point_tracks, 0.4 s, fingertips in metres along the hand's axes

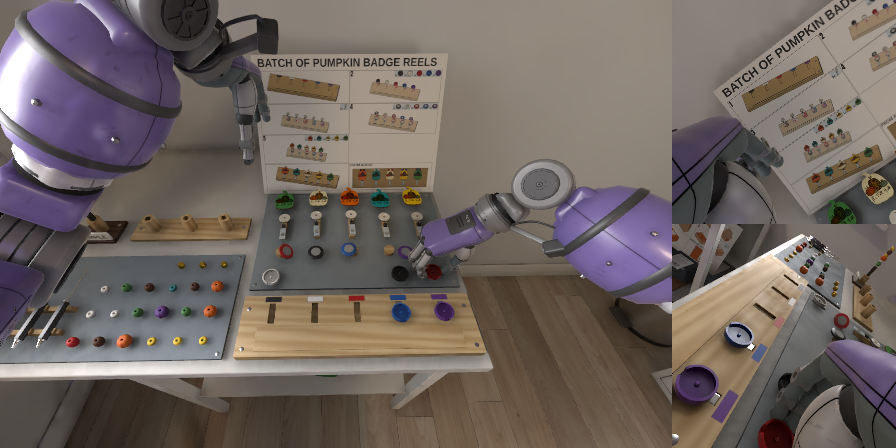R 186 85 522, 1 64 77, -100 2 0, 26, tips 15 26 124, 24 68 126, 7 66 126, -10 41 64. L -126 -142 432, 0 65 76, 0 76 -65, 96, tips 15 12 123, 21 -106 124, 4 -106 125, -13 -107 122. Base. Head 0 50. Camera 476, 0 -64 -77
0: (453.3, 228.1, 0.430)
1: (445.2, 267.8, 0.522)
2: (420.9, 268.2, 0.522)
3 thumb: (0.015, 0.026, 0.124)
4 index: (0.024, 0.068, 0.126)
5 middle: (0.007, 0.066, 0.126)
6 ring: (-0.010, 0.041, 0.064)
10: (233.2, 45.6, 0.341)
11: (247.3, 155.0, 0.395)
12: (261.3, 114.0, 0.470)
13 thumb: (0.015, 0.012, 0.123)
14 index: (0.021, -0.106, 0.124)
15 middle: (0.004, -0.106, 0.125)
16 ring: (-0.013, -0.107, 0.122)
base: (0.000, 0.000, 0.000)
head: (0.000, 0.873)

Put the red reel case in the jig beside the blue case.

0: (447.4, 224.4, 0.406)
1: (435.9, 266.7, 0.498)
2: (418.7, 267.0, 0.498)
3 thumb: (0.015, 0.032, 0.123)
4 index: (0.024, 0.065, 0.125)
5 middle: (0.007, 0.062, 0.125)
6 ring: (-0.010, 0.041, 0.061)
10: (233.1, 45.6, 0.341)
11: (247.2, 154.9, 0.395)
12: (261.2, 114.0, 0.470)
head: (0.001, 0.873)
